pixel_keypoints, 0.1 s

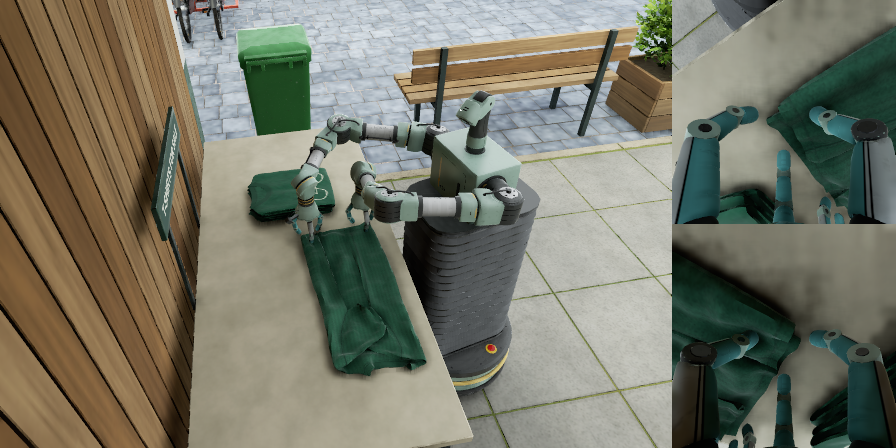R -103 33 1939, 4 76 65, -23 -63 74, 67, tips 0 -41 147, 36 21 147, -36 21 147. L 107 -8 1974, 3 76 65, 21 63 -74, 66, tips 0 41 146, 35 -21 147, -35 -21 147. Base. Camera 2117, -4 -76 -65

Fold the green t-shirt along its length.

R470479505475527503470503507t500499500i500500500m499500500 L526464504529511502523488506t500501500i501499500m499500500 B500500500
